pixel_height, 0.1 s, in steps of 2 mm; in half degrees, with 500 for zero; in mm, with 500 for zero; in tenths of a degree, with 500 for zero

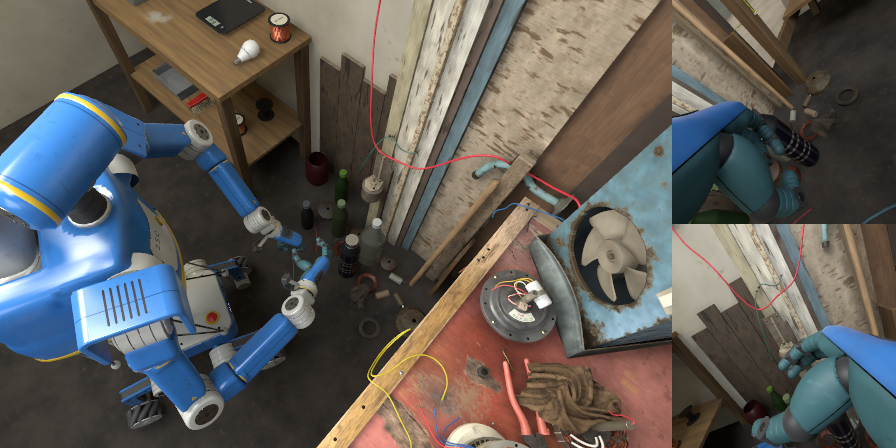R -44 1135 525, -39 34 85, 91 0 42, 64, tips 15 7 124, 21 87 125, 4 87 125. L -108 1387 628, 0 100 0, -100 0 3, 12, tips 18 -28 106, 18 -66 108, 6 -43 75. Base. Camera 1740, 3 88 47, 100 -4 0

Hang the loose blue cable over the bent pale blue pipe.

R307249291t500500500i500500500m500500500 L292252165500500500499t500500500i500500500m500499499 B500500500
